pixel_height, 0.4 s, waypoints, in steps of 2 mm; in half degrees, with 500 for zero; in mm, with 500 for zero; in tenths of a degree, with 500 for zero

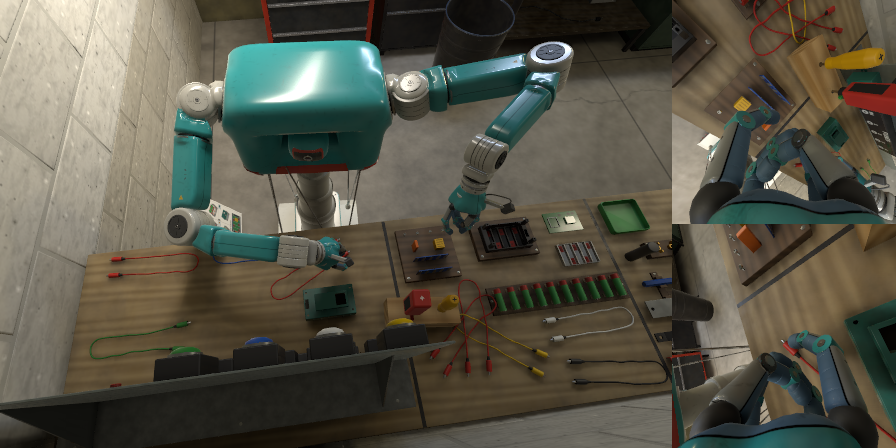R 33 910 325, 57 78 25, -71 62 -32, 0, tips 0 22 80, 15 0 123, 0 -7 99, -15 0 123. L 314 797 351, -7 89 -44, 22 -42 -88, 0, tips 0 -22 80, 15 0 123, 0 7 98, -15 0 123. Base. Camera 1860, 1 91 42, 100 -1 0

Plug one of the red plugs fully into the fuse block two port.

R334252456499476504500t500501505i501500500m500491490r500500500 L455229532499500499500t500499505i500500500m500509490r500500500 B500500500
